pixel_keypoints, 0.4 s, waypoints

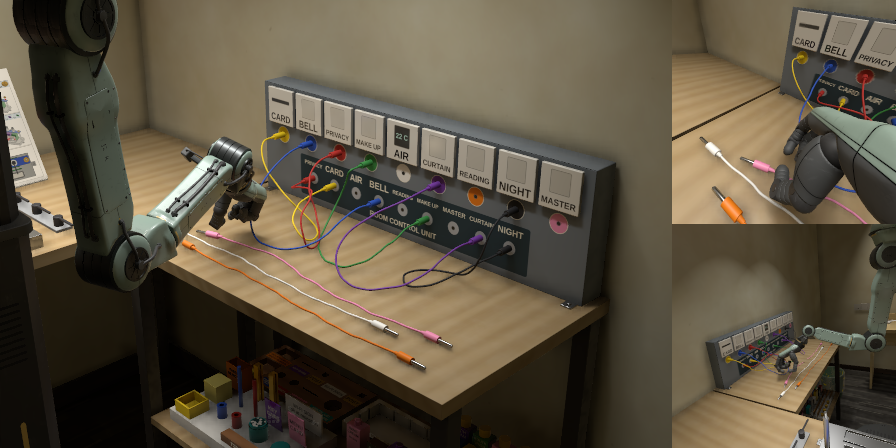R -237 -2 1983, -35 76 55, 50 -34 79, 9, tips 23 36 129, 23 77 131, 8 52 89, -13 48 80. Camera 1620, 0 -92 -39

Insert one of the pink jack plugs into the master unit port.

R400450509382518510388512507t500503498i501496498m500500500r500500500
